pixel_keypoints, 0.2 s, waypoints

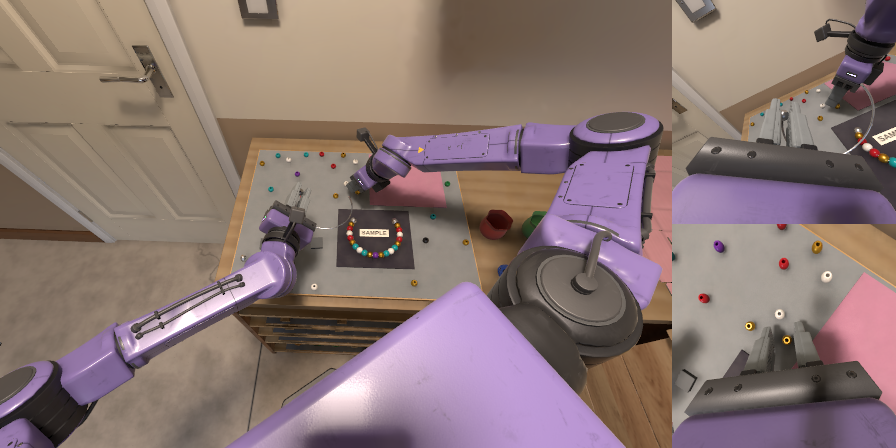R 57 -110 838, -34 15 93, 74 -58 36, 30. L -76 -68 667, 18 -75 63, 81 48 34, 13. Base. Head -32 58. Camera 1504, 0 -53 -85

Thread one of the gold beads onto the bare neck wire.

R539424517 L448516499467456496460448503
